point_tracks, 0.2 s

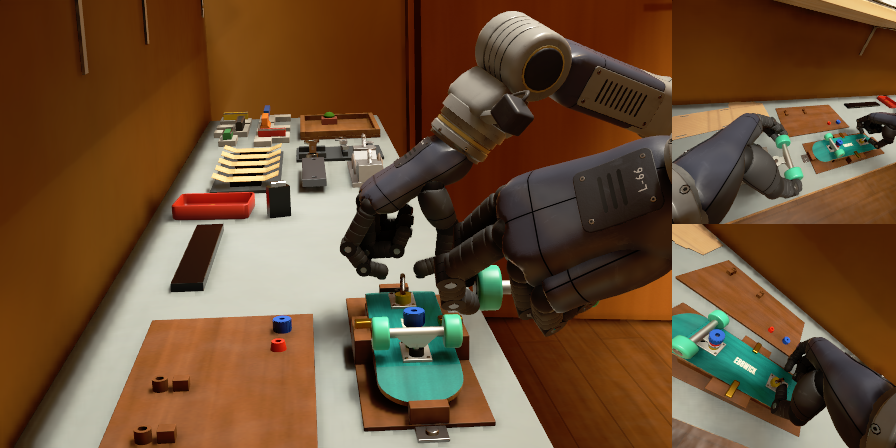R 61 54 912, 3 97 26, -100 3 -1, 12, tips 17 28 106, 17 66 107, 7 43 74, -10 40 66, -22 39 59. L 121 34 572, 0 50 86, 100 -4 3, 68, tips 14 -6 124, 24 -89 125, 5 -90 125, -10 -43 56, -22 -42 51. Base. Camera 331, -3 -97 -26
0: (398.9, 155.4, 0.881)
1: (416.7, 279.5, 0.912)
2: (383.0, 280.5, 0.912)
3: (0.017, 0.028, 0.106)
4: (0.017, 0.066, 0.107)
5: (0.007, 0.043, 0.074)
6: (-0.010, 0.040, 0.066)
7: (-0.022, 0.039, 0.059)
10: (584.6, 168.2, 0.468)
11: (612.1, 276.5, 0.573)
12: (464.7, 283.0, 0.571)
13: (0.014, -0.006, 0.124)
14: (0.024, -0.089, 0.125)
15: (0.005, -0.090, 0.125)
16: (-0.010, -0.043, 0.056)
17: (-0.022, -0.042, 0.051)
base: (0.000, 0.000, 0.000)

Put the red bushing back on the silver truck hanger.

0: (398.4, 128.3, 0.875)
1: (416.5, 254.2, 0.906)
2: (382.7, 255.2, 0.906)
5: (0.007, 0.044, 0.073)
7: (-0.021, 0.039, 0.059)
10: (583.8, 168.0, 0.469)
11: (598.9, 276.8, 0.573)
12: (476.7, 282.1, 0.571)
13: (0.015, -0.018, 0.124)
14: (0.023, -0.083, 0.126)
15: (0.005, -0.085, 0.125)
16: (-0.011, -0.042, 0.056)
